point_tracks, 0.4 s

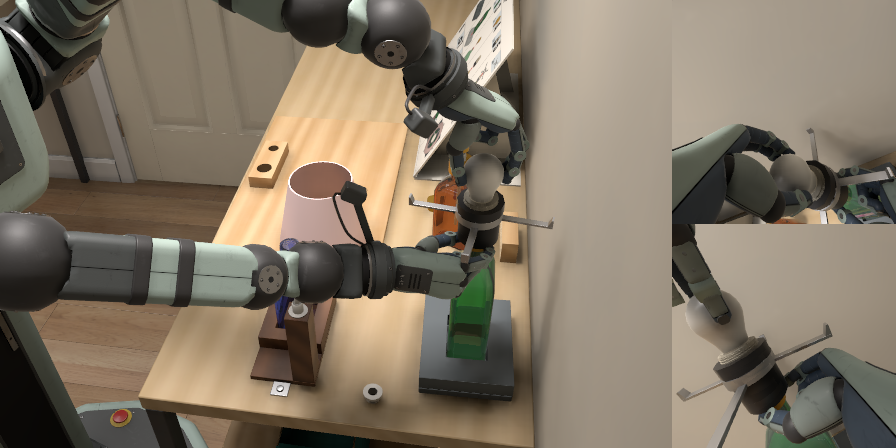R 164 24 830, 67 -33 66, 74 41 -54, 14, tips 12 21 104, 13 57 105, 6 38 53, -9 37 47. L 162 -55 766, 6 77 64, -98 17 -11, 36, tips 12 -15 104, 21 -62 106, 5 -64 105, -8 -36 47. Base. Camera 1545, -5 -77 -64
0: (412.8, 282.0, 0.750)
1: (460.8, 236.9, 0.839)
2: (485.1, 249.2, 0.821)
3: (0.012, 0.021, 0.104)
4: (0.013, 0.057, 0.105)
5: (0.006, 0.038, 0.053)
6: (-0.009, 0.037, 0.047)
10: (491.3, 73.8, 0.690)
11: (458.5, 176.9, 0.763)
12: (506.9, 168.4, 0.769)
13: (0.012, -0.015, 0.104)
14: (0.021, -0.062, 0.106)
15: (0.005, -0.064, 0.105)
16: (-0.008, -0.036, 0.047)
base: (0.000, 0.000, 0.000)

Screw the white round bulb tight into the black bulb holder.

0: (413.1, 281.5, 0.751)
1: (465.5, 238.7, 0.836)
2: (479.9, 245.9, 0.825)
3: (0.017, 0.061, 0.082)
4: (0.020, 0.019, 0.084)
6: (-0.009, 0.037, 0.046)
10: (491.5, 72.1, 0.687)
11: (456.7, 176.1, 0.760)
12: (507.6, 166.9, 0.767)
13: (0.011, -0.013, 0.105)
14: (0.021, -0.064, 0.105)
15: (0.005, -0.065, 0.105)
